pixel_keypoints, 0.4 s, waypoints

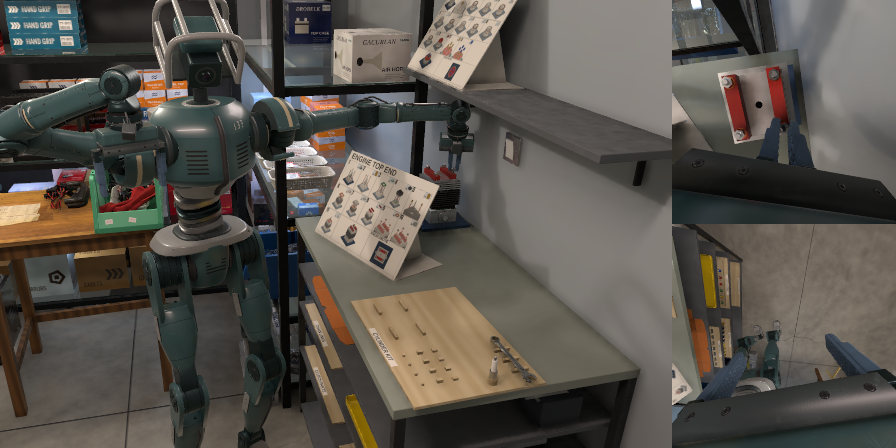R -416 -80 1246, -1 92 40, -82 22 -53, 110. L 400 -195 2061, 2 79 61, 99 6 -11, 12. Base. Camera 842, 1 -92 -40

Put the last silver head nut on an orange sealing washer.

R291355500 L619370502618417502612416501 B500500500
